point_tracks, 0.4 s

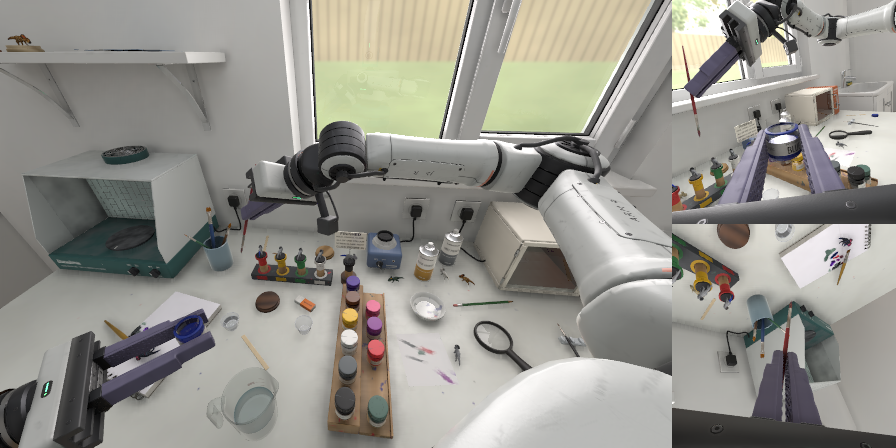R -173 -22 500, -70 28 66, -68 0 -73, 5. L -197 155 362, 82 -32 48, 57 46 -68, 36. Base. Head -35 34. Camera 582, 0 -83 -56
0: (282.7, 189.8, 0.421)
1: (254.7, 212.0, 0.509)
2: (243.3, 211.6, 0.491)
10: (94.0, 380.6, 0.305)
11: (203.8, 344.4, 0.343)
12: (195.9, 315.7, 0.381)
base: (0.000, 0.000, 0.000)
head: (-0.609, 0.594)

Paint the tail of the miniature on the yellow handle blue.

0: (264.4, 181.9, 0.324)
1: (221.2, 216.4, 0.394)
2: (210.6, 220.1, 0.377)
10: (93.6, 380.5, 0.304)
11: (200.9, 334.5, 0.355)
12: (198.1, 324.2, 0.368)
